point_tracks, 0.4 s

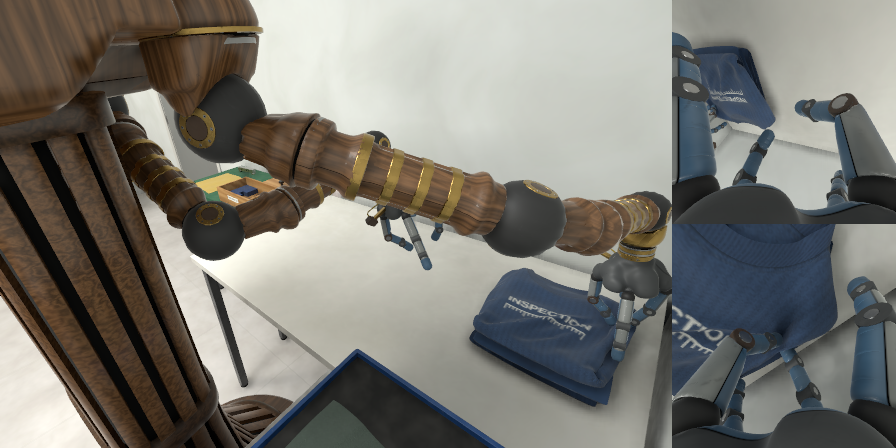R 673 229 783, 18 90 39, 75 13 -65, 1, tips 0 -16 179, 116 0 177, 0 4 180, -116 0 177. L 230 43 897, 49 80 34, -86 41 29, 51, tips 0 35 179, 140 0 163, 0 -35 179, -144 0 159. Base. Camera 694, -8 -88 -47
0: (629.4, 277.5, 0.736)
1: (614.9, 318.8, 0.790)
2: (626.6, 321.7, 0.777)
3: (0.000, -0.016, 0.179)
4: (0.116, 0.000, 0.177)
5: (0.000, 0.004, 0.180)
6: (-0.116, 0.000, 0.177)
10: (401.2, 202.5, 0.856)
11: (408.0, 244.1, 0.908)
12: (432.6, 233.8, 0.887)
13: (0.000, 0.035, 0.179)
14: (0.140, 0.000, 0.163)
15: (0.000, -0.035, 0.179)
16: (-0.144, 0.000, 0.159)
base: (0.000, 0.000, 0.000)

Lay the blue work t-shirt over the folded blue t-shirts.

0: (629.4, 277.5, 0.736)
1: (606.0, 316.6, 0.801)
2: (636.3, 324.1, 0.766)
3: (0.000, -0.030, 0.179)
4: (0.140, 0.000, 0.163)
5: (0.000, 0.030, 0.179)
6: (-0.141, 0.000, 0.162)
10: (401.3, 202.5, 0.856)
11: (408.0, 244.2, 0.908)
12: (432.7, 233.8, 0.887)
13: (0.000, 0.036, 0.178)
14: (0.146, 0.000, 0.157)
16: (-0.147, 0.000, 0.157)
